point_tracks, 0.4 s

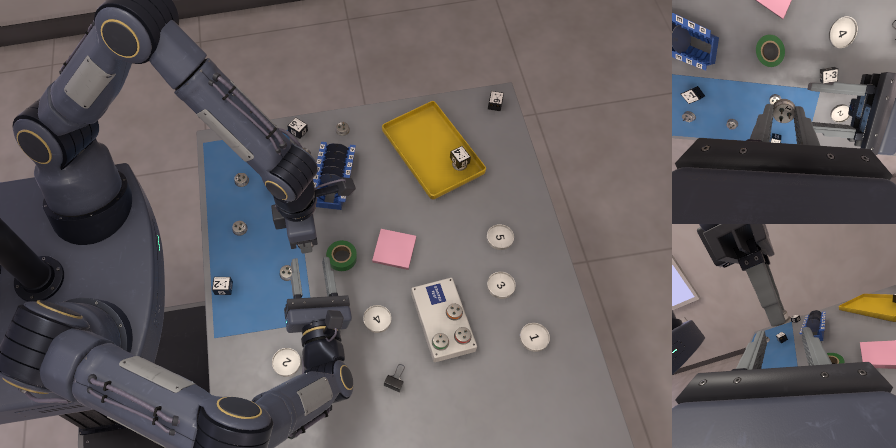R -46 77 1310, -14 -86 48, 97 -3 23, 48. L -57 27 1309, 7 48 87, 15 86 -48, 27. Base. Camera 1326, -7 -48 -87
0: (318.5, 325.6, 1.252)
1: (291.7, 265.6, 1.302)
2: (327.7, 263.9, 1.318)
10: (296.4, 204.9, 1.204)
11: (305.5, 249.1, 1.297)
12: (302.1, 226.6, 1.320)
base: (0.000, 0.000, 0.000)

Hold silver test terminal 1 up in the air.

0: (318.5, 325.8, 1.252)
1: (291.6, 265.8, 1.302)
2: (327.7, 264.0, 1.318)
10: (301.6, 232.6, 1.185)
11: (310.5, 273.0, 1.281)
12: (307.8, 254.2, 1.300)
